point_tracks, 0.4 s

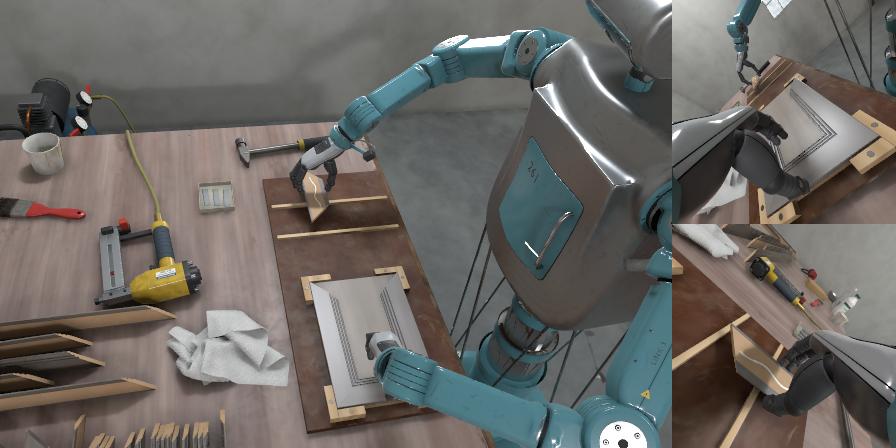R -53 -90 1400, -8 72 69, -98 8 -20, 50, tips 15 15 124, 21 80 126, 4 81 126. L 86 274 1032, -7 67 74, 22 73 -65, 68, tips 15 -5 125, 21 -88 126, 4 -88 125. Base. Camera 1784, 8 -71 -70
0: (316.7, 147.6, 1.317)
1: (327.6, 185.7, 1.407)
2: (300.0, 187.6, 1.393)
3: (0.015, 0.015, 0.124)
4: (0.021, 0.080, 0.126)
5: (0.004, 0.081, 0.126)
10: (391.3, 338.3, 0.944)
11: (388.8, 394.5, 1.004)
12: (375.7, 351.3, 1.061)
13: (0.015, -0.005, 0.125)
14: (0.021, -0.088, 0.126)
15: (0.004, -0.088, 0.125)
base: (0.000, 0.000, 0.000)

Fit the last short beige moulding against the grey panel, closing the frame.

0: (319.6, 142.5, 1.278)
1: (328.5, 188.8, 1.346)
2: (305.6, 189.6, 1.335)
3: (0.015, 0.025, 0.123)
4: (0.021, 0.073, 0.125)
5: (0.004, 0.077, 0.125)
10: (374.7, 332.2, 0.918)
11: (385.1, 377.7, 0.998)
12: (365.8, 334.1, 1.042)
13: (0.016, -0.006, 0.125)
15: (0.004, -0.089, 0.125)
